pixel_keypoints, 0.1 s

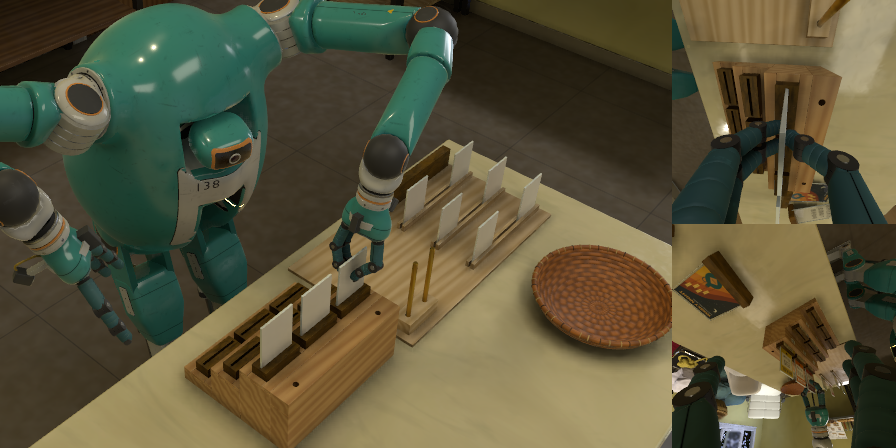R -318 108 1302, 41 60 68, -31 -61 73, 126, tips 0 -75 146, 12 74 147, -12 74 147. L 29 83 1571, -22 82 53, 76 48 -43, 0, tips 0 7 144, 12 -8 146, -12 -8 146. Base. Camera 2025, 5 -77 -64

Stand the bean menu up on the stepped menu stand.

R230537500t500500500i500500500m500500500 L532483499520572499511563499t500478487i500519490m500518491
